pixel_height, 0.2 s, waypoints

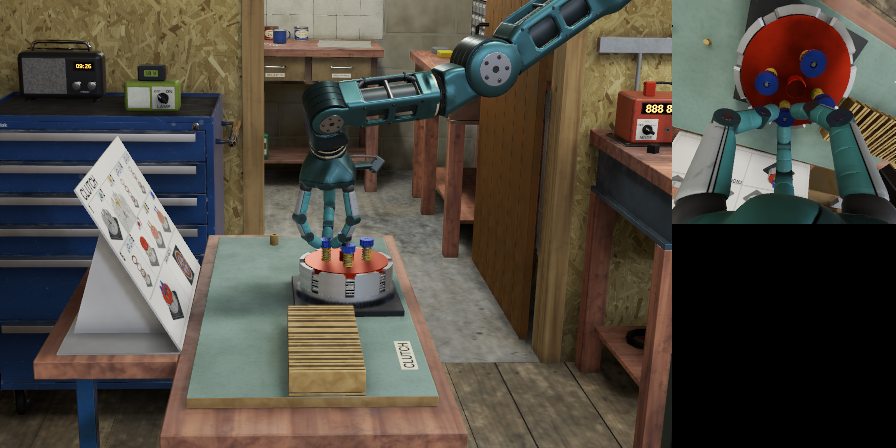R -7 475 1577, 0 100 0, -6 0 -100, 16, tips 0 -15 150, 14 8 150, -15 9 151. Base. Camera 597, 0 27 96, 100 -2 0

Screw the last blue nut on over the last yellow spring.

R325237122500503500488t500499500i501500500m499500500 B500500500
